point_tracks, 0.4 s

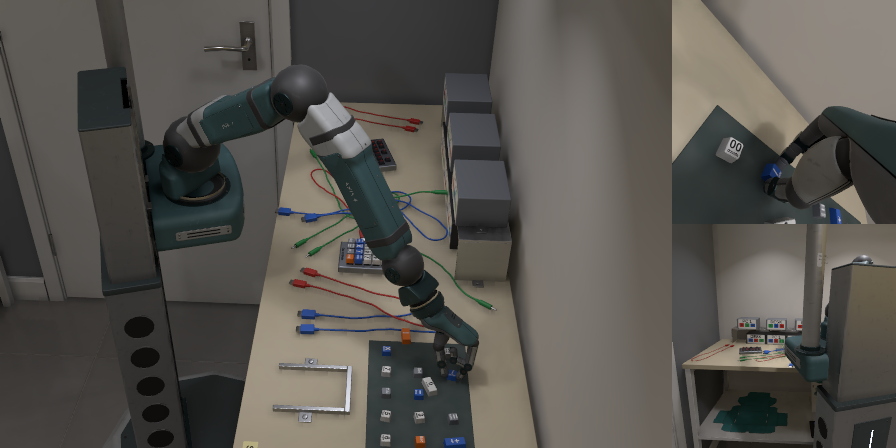R 220 278 1574, -7 92 39, 96 17 -24, 4, tips 14 33 124, 16 60 126, 6 44 68. Base. Camera 1184, 0 -80 -60
0: (459.7, 314.8, 1.527)
1: (445.5, 369.3, 1.577)
2: (458.0, 372.0, 1.571)
3: (0.014, 0.033, 0.124)
4: (0.016, 0.060, 0.126)
5: (0.006, 0.044, 0.068)
base: (0.000, 0.000, 0.000)

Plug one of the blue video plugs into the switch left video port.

0: (454.7, 327.2, 1.498)
1: (447.0, 369.3, 1.578)
2: (455.9, 374.4, 1.568)
3: (0.016, 0.039, 0.123)
4: (0.017, 0.054, 0.124)
